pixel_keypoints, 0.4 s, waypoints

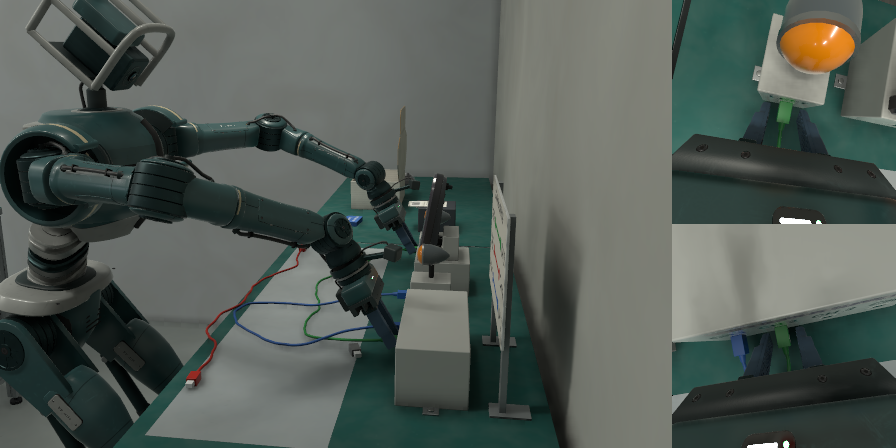R 95 193 1200, 51 85 12, -16 23 -96, 34. L 191 57 1757, 51 85 12, -17 23 -96, 38. Base. Camera 519, -1 -97 -24

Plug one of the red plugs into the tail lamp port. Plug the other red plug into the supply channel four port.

R515571500552648502548667497 L549466499571531497573521501 B500500500
